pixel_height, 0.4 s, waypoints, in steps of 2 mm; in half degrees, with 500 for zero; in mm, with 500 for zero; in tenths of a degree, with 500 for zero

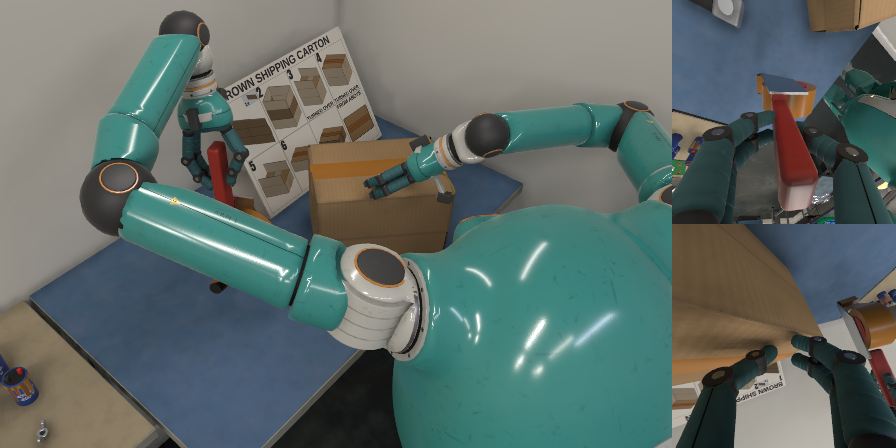R 78 753 903, -74 64 22, -48 -28 -83, 14, tips 0 -16 146, 12 16 146, -12 15 147. L -192 656 805, 14 96 -23, 96 -19 -22, 16, tips 0 16 145, 12 -17 147, -12 -17 146. Base. Camera 1786, 0 69 73, 100 0 0

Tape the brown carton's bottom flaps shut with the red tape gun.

R376186513499500499507t500493502i500500500m500500500 L196222545486527506485t500473485i500523491m500520492 B500500500
